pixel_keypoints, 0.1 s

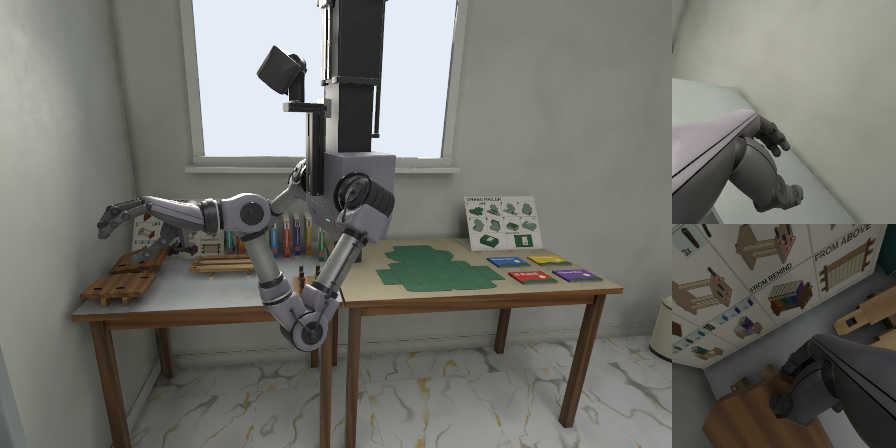R -761 111 1588, -81 55 -19, 31 68 66, 13, tips 17 31 124, 22 60 125, 5 58 124, -11 40 59, -27 37 54. L -371 36 622, -68 69 -24, 60 71 36, 49, tips 15 -15 124, 23 -79 126, 5 -79 125, -14 -80 122, -35 -80 110. Base. Camera 1438, 2 -96 -28

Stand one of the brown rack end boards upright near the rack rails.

R351506480326527489328530485t502529487i499482493m500488495r500500499l500500499 L342460500304550501270507498t500500500i500500500m500501500r500500500l500500499 B500500500
